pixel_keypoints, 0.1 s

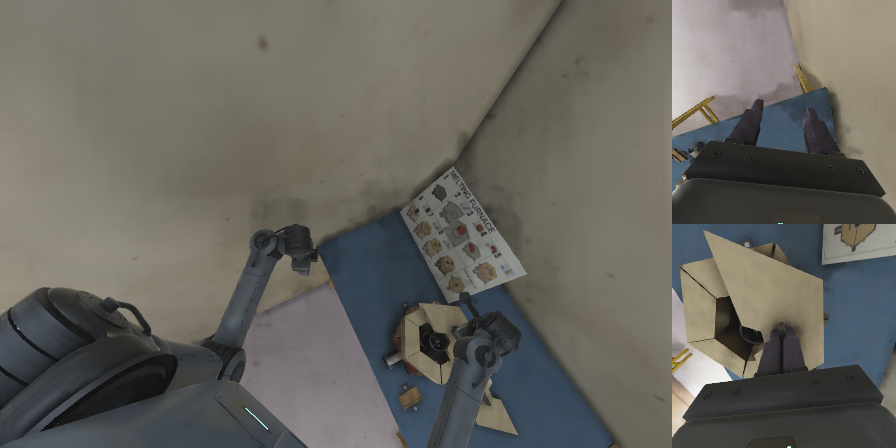R 368 328 769, 0 42 91, 91 -38 17, 8. L -99 131 848, 0 41 91, 9 -91 41, 57. Base. Camera 1018, 0 -41 -91

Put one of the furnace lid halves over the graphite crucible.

R640659505617663506623659504 L465540500 B500500500
